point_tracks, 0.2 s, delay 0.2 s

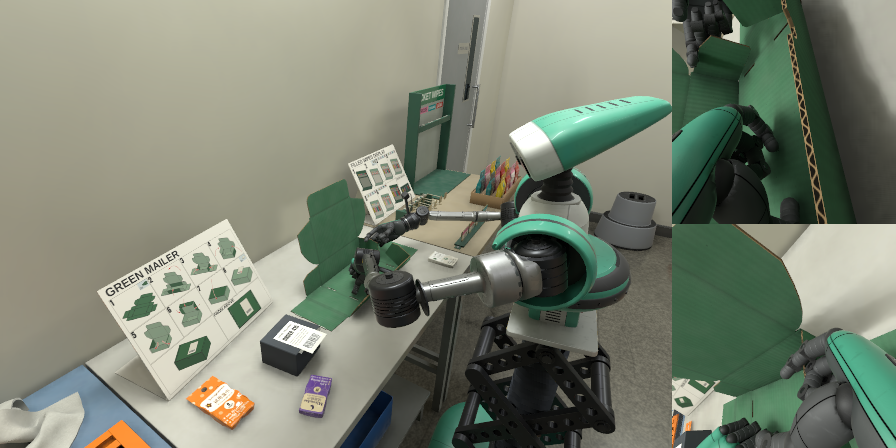R 139 54 1405, -56 41 -72, -72 17 67, 37, tips 15 10 124, 16 80 125, 7 44 74, -10 40 66, -21 39 60. L 74 214 1303, -32 80 51, -30 43 -85, 29, tips 14 -16 107, 16 -78 107, 6 -44 74, -10 -40 66, -22 -39 59. Base. Camera 758, -1 -90 -43
0: (388.3, 224.0, 1.491)
1: (379.3, 236.5, 1.386)
2: (367.1, 238.8, 1.424)
3: (0.015, 0.010, 0.124)
4: (0.016, 0.080, 0.125)
5: (0.007, 0.044, 0.074)
6: (-0.010, 0.040, 0.066)
7: (-0.021, 0.039, 0.060)
10: (369.6, 259.7, 1.241)
11: (354.9, 290.4, 1.282)
12: (358.6, 282.2, 1.324)
13: (0.014, -0.016, 0.107)
14: (0.016, -0.078, 0.107)
15: (0.006, -0.044, 0.074)
16: (-0.010, -0.040, 0.066)
17: (-0.022, -0.039, 0.059)
base: (0.000, 0.000, 0.000)

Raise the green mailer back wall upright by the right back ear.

0: (390.2, 227.9, 1.493)
1: (381.6, 240.1, 1.387)
2: (369.2, 243.0, 1.426)
4: (0.013, 0.085, 0.125)
6: (-0.011, 0.040, 0.066)
7: (-0.021, 0.039, 0.059)
10: (368.8, 264.3, 1.248)
11: (354.3, 295.5, 1.285)
12: (358.5, 286.2, 1.332)
13: (0.015, -0.013, 0.110)
14: (0.016, -0.083, 0.110)
15: (0.006, -0.044, 0.075)
17: (-0.021, -0.039, 0.060)
